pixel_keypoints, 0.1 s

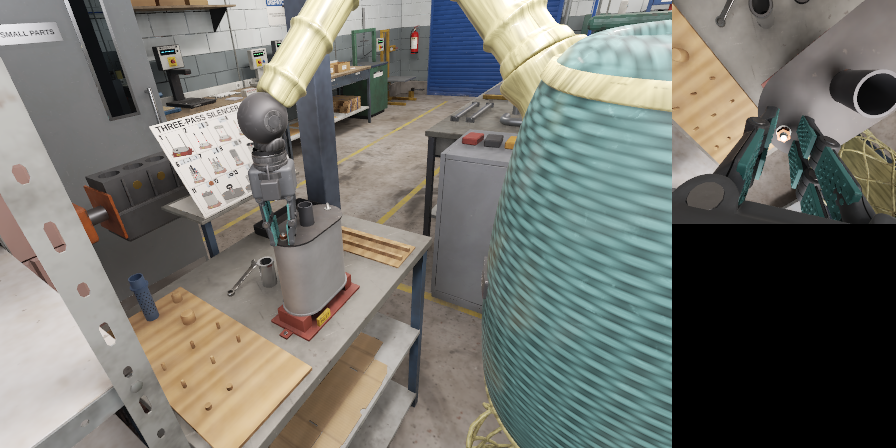R -110 16 737, 8 87 49, 100 -7 -3, 24. Base. Camera 627, -7 -87 -49

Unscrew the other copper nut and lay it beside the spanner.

R437428500438507512455513488 B500500500
